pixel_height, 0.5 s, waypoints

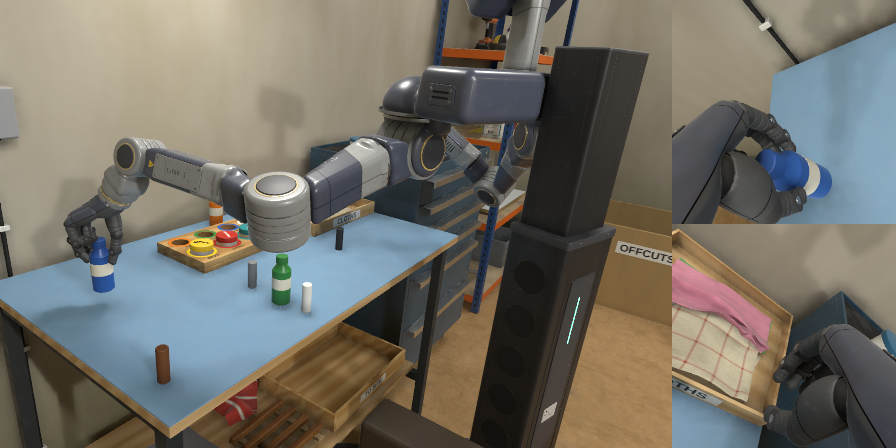R 140 334 1480, -8 99 12, -76 -13 64, 24, tips 15 27 124, 21 66 125, 4 66 125, -12 67 122, -27 69 109. L -428 394 845, 0 100 0, 98 0 -20, 32, tips 15 -22 124, 24 -69 125, 7 -69 125, -10 -41 57, -22 -41 52. Base. Camera 501, 2 33 94, 100 -7 0

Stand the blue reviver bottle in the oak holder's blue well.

R372169167500500500501t500500500m500500500l500500500 L114237122500499500485t501484496i499509498m500508498r499498499l500500499 B500499500
